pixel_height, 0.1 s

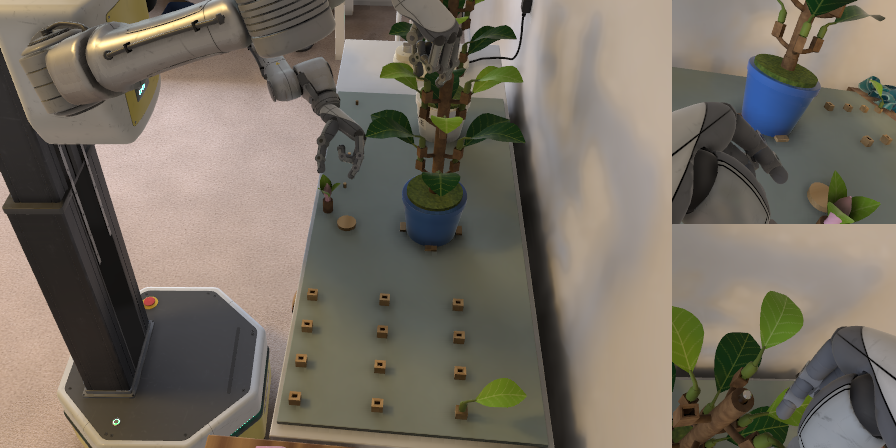R 150 609 1012, -5 100 -1, 72 3 -70, 14, tips 15 28 134, 16 72 136, 7 46 76, -11 43 69. L -10 924 1154, -25 57 -78, -95 0 30, 32, tips 13 -17 134, 17 -85 136, 6 -47 80, -11 -43 71. Base. Camera 998, -1 68 73, 100 1 0

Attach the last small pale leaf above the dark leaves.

R436073406498509502499t500501500i500499500m500501503r500500502 L336168074500500500501t500501500m500500499r500500500 B500500500
